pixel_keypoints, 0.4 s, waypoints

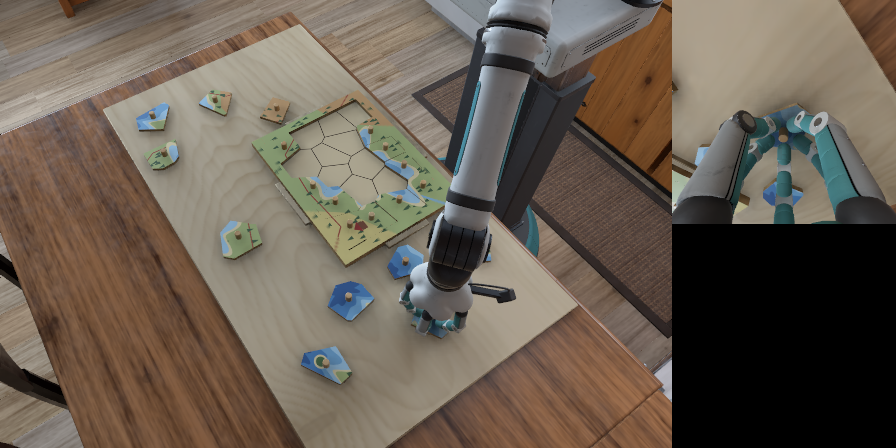R 168 156 928, 1 53 85, -91 35 -21, 24, tips 0 -20 146, 19 -6 146, 12 16 146, -12 16 146, -19 -6 147. Base. Camera 907, -1 -53 -85

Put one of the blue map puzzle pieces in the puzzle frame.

R605587501602626499587635502t500508500i494503500m497494500r504494500l508503500 B500500500
